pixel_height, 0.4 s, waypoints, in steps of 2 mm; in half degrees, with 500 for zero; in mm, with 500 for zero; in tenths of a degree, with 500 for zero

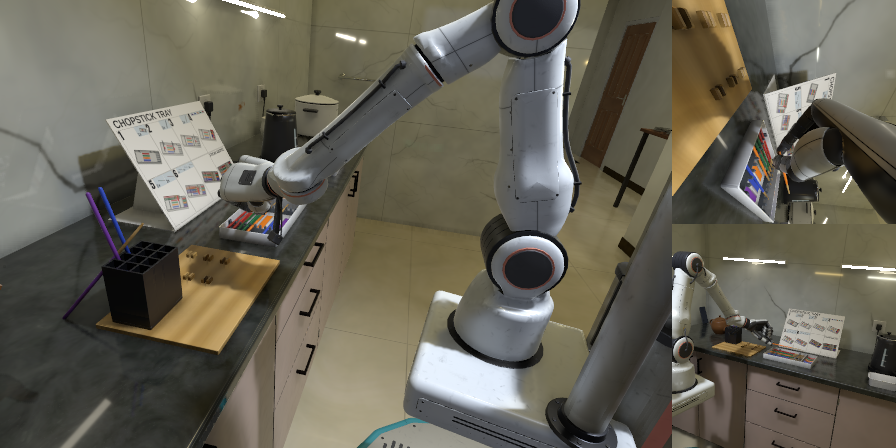R -174 369 859, 2 65 76, -97 -17 18, 0, tips 21 54 176, 23 76 179, 9 64 89, -14 60 80, -31 59 72. Base. Camera 1309, 4 42 91, 100 -9 0

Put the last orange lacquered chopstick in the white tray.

R252211464498499504500t501507497i501493498m500500500r500500500l501500500 B500500500
